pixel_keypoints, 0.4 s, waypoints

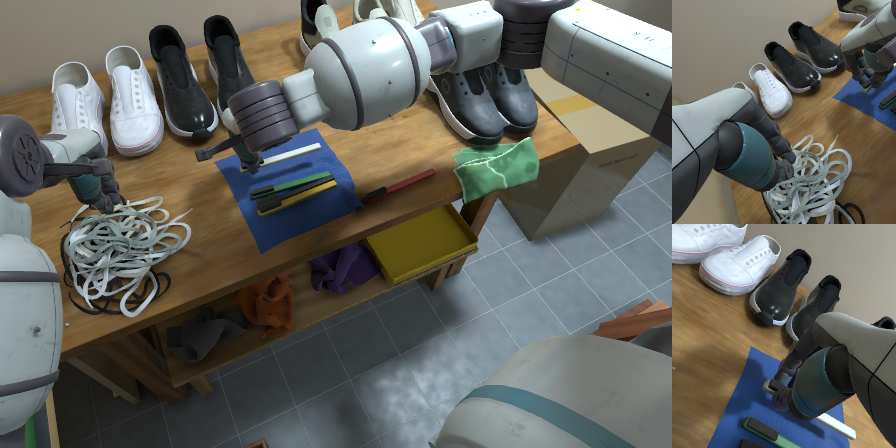R -167 -124 889, 0 51 86, -39 -79 47, 6, tips 21 45 153, 30 71 154, 6 72 154. L -351 -36 691, -1 57 82, 21 81 -55, 0, tips 21 -51 153, 30 -66 155, 6 -66 154. Base. Camera 1495, 1 -56 -83

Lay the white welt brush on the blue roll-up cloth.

R404344507417413508414403505t501515495i500491497m500496499 L233379500t501497499i499503499m500500500 B500500500
